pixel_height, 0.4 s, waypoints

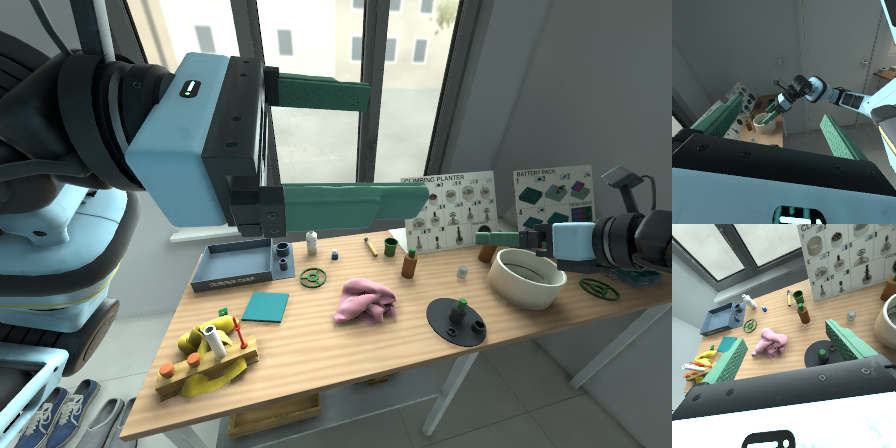R 311 234 338, -35 51 79, 94 18 30, 110. L 25 30 167, 98 7 20, 16 38 -91, 110. Base. Camera 564, 0 52 86, 100 0 0

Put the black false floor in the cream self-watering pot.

R481287177479508481500 L371137533
